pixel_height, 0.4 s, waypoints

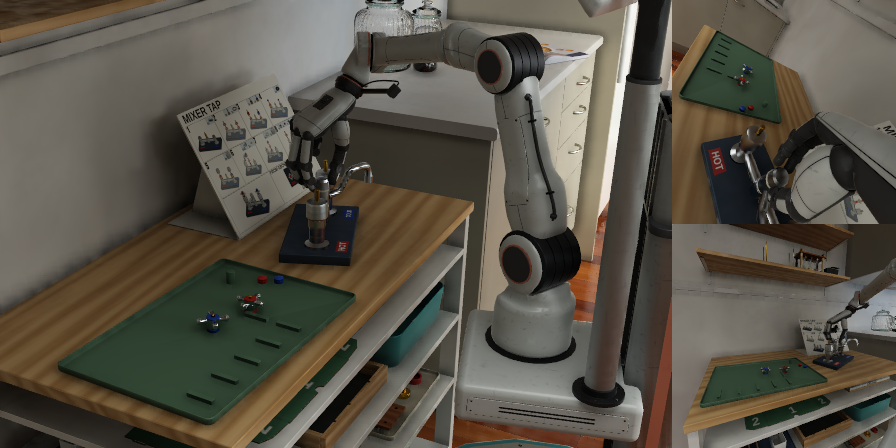R -23 718 1899, 0 100 1, -85 1 -53, 32, tips 21 40 177, 34 93 178, 9 93 178, -14 57 93, -30 56 84. Base. Camera 857, 1 40 92, 100 -1 0

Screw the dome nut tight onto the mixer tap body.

R319178139498431498500t500500500i500500500m500500500r499500500l500500500 B500500500
